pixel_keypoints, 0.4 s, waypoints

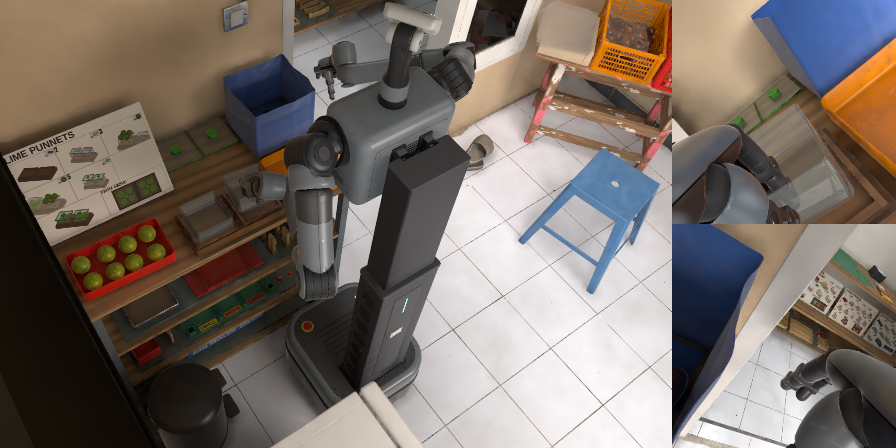R -32 -471 2260, -5 64 77, -32 -74 59, 96, tips 17 -13 122, 29 104 124, 6 107 125, -13 40 67. L -235 -76 2005, -7 56 83, 55 71 -43, 0, tips 16 -40 123, 24 -53 125, 6 -55 124, -14 -43 56. Base. Camera 1726, 7 -57 -82

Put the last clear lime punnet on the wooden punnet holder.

R491248500t500501500i500502500m500499500r500500500 L423426501426466501422459501t503481492i499511496m500507496r500500500 B500500500
